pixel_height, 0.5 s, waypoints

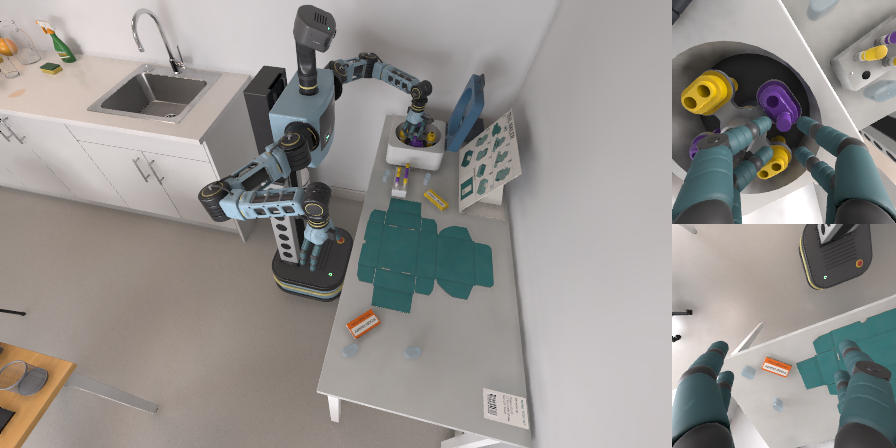R -52 823 545, 0 100 0, 56 0 83, 112, tips 19 -66 131, 19 66 131, -19 66 131, -19 -66 131. L 352 953 1273, 1 100 1, -77 1 -63, 25, tips 19 21 131, 19 -21 131, -19 -20 131, -19 20 131. Base. Camera 1094, -1 79 61, 100 1 0

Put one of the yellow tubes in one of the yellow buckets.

R320248272t500500500i500500500m500500500r500500500 L410138161499518501499t500500500i500500500m500500500r500500500 B500500500
